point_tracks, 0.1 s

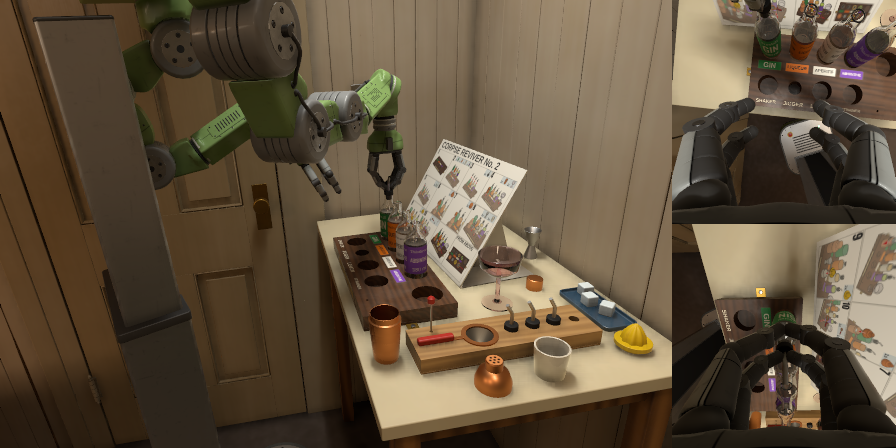R 138 -111 1193, 8 93 37, 98 -13 12, 0, tips 18 -5 146, 18 8 146, -18 10 146, -18 -9 146. L -22 -91 1099, 48 78 41, 23 34 -91, 64, tips 18 40 146, 18 -40 146, -18 -39 146, -18 40 146. Base. Camera 529, -7 -93 -36
0: (383.9, 139.2, 1.149)
1: (381.8, 183.1, 1.192)
2: (388.9, 182.3, 1.194)
3: (0.018, -0.005, 0.146)
4: (0.018, 0.008, 0.146)
5: (-0.018, 0.010, 0.146)
6: (-0.018, -0.009, 0.146)
10: (302.2, 146.8, 1.049)
11: (330.0, 191.6, 1.060)
12: (322.8, 182.8, 1.137)
13: (0.018, 0.040, 0.146)
14: (0.018, -0.040, 0.146)
15: (-0.018, -0.039, 0.146)
16: (-0.018, 0.040, 0.146)
base: (0.000, 0.000, 0.000)

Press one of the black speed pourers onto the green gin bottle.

0: (384.5, 144.4, 1.152)
1: (382.0, 188.1, 1.195)
2: (389.1, 187.3, 1.198)
3: (0.018, -0.003, 0.145)
4: (0.018, 0.005, 0.145)
5: (-0.018, 0.004, 0.145)
6: (-0.018, -0.001, 0.145)
10: (303.0, 146.8, 1.051)
11: (330.7, 191.6, 1.062)
12: (323.5, 182.8, 1.138)
14: (0.018, -0.041, 0.146)
15: (-0.018, -0.040, 0.146)
16: (-0.018, 0.041, 0.146)
